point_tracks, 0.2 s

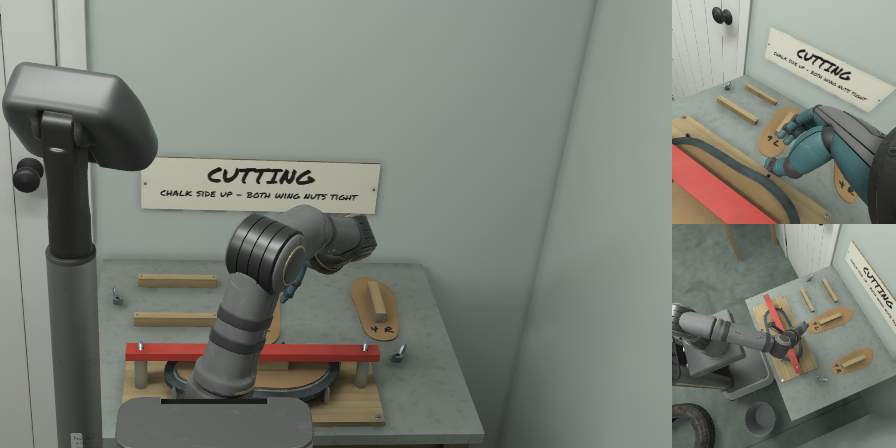R -94 117 1703, -49 80 35, -19 -48 86, 31, tips 13 18 104, 18 61 105, 4 62 105. Base. Camera 1095, 9 -87 -48
0: (314.2, 235.1, 1.662)
1: (283.8, 297.3, 1.682)
2: (279.7, 281.7, 1.725)
3: (0.013, 0.018, 0.104)
4: (0.018, 0.061, 0.105)
5: (0.004, 0.062, 0.105)
base: (0.000, 0.000, 0.000)

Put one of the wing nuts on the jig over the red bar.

0: (337.0, 217.1, 1.693)
1: (318.7, 282.8, 1.714)
2: (309.2, 267.7, 1.757)
3: (0.013, 0.016, 0.104)
4: (0.017, 0.062, 0.105)
